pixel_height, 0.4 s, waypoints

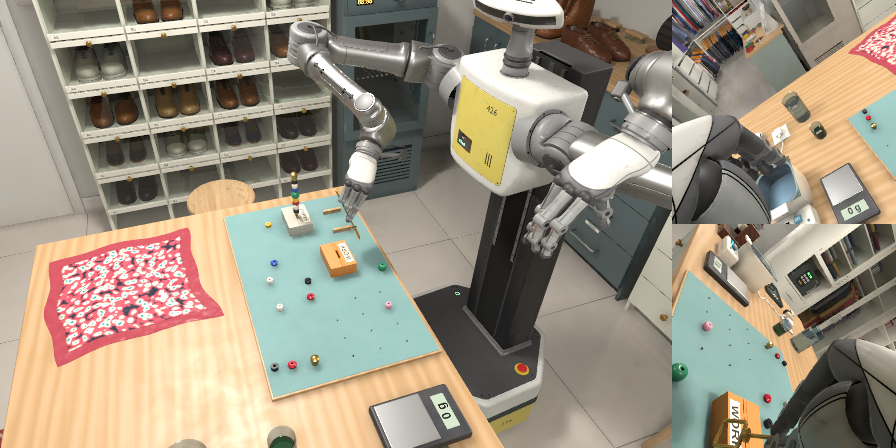R 29 773 1005, -36 91 -22, -12 -28 -95, 0, tips 17 42 134, 18 57 135, 7 49 68, -11 47 60. L 329 473 583, 0 100 0, 92 0 40, 104, tips 9 10 133, 25 -112 135, 6 -113 135, -11 -113 131. Base. Camera 888, 0 62 78, 100 1 0

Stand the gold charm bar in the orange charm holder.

R342218133519469539500t501508497i502492497m500500500r500500500 L567227416500500500500 B500500500
